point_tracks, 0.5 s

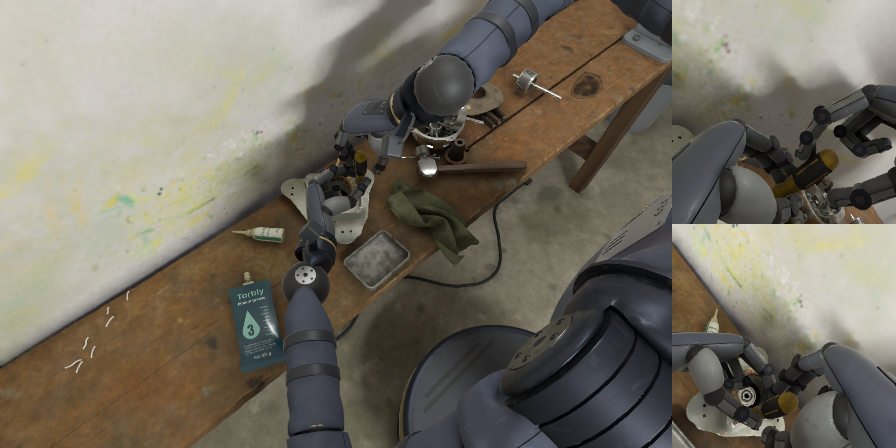R 46 -104 761, 4 52 85, -85 -42 30, 33, tips 15 23 124, 24 71 125, 6 71 125, -10 40 66, -22 39 60. L 38 -82 796, 77 -51 38, 64 64 -42, 14, tips 15 -32 124, 24 -61 125, 7 -61 125, -10 -43 56, -22 -41 51. Base. Camera 783, -3 -53 -85
0: (363.5, 107.7, 0.659)
1: (376.6, 166.9, 0.753)
2: (349.1, 154.8, 0.769)
3: (0.015, 0.023, 0.124)
4: (0.024, 0.071, 0.125)
5: (0.006, 0.071, 0.125)
6: (-0.010, 0.040, 0.066)
7: (-0.022, 0.039, 0.060)
10: (302.2, 210.6, 0.751)
11: (363.3, 182.1, 0.789)
12: (350.6, 170.5, 0.804)
13: (0.015, -0.032, 0.124)
14: (0.024, -0.061, 0.125)
15: (0.007, -0.061, 0.125)
16: (-0.010, -0.043, 0.056)
17: (-0.022, -0.041, 0.051)
base: (0.000, 0.000, 0.000)

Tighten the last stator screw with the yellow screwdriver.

0: (364.7, 105.3, 0.660)
1: (377.9, 154.8, 0.766)
2: (348.1, 163.0, 0.758)
3: (0.016, 0.022, 0.124)
4: (0.023, 0.070, 0.125)
7: (-0.021, 0.039, 0.060)
10: (302.4, 210.6, 0.751)
11: (361.0, 179.9, 0.792)
12: (353.3, 172.8, 0.801)
13: (0.016, -0.044, 0.121)
14: (0.023, -0.054, 0.123)
15: (0.006, -0.055, 0.122)
17: (-0.021, -0.041, 0.052)
